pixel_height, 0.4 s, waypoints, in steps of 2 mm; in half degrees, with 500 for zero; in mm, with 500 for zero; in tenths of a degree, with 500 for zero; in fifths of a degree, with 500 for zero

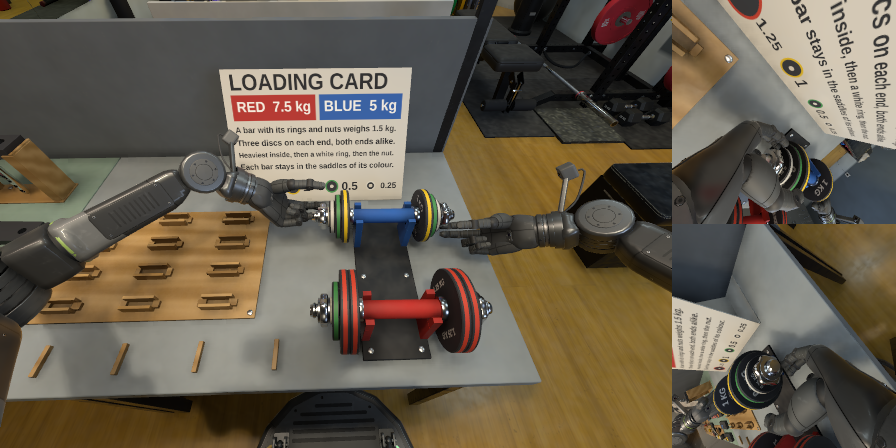R 237 435 331, -100 0 -2, -1 86 51, 68, tips 15 6 124, 24 92 125, 6 86 125, -10 40 66, -21 39 59. L -34 412 390, 100 0 3, 0 -99 -16, 67, tips 15 -6 124, 24 -86 126, 7 -91 125, -10 -41 66, -22 -39 59. Base. Head -2 47. Camera 1324, 0 79 62, 100 0 0

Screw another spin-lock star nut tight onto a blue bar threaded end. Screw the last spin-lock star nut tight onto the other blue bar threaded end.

R449228438508500501498t500500500i499495500m500501500r500500499l501501500 L319201448492500500497t500501500i500499500m500505499r500500499l501500500 B499499500
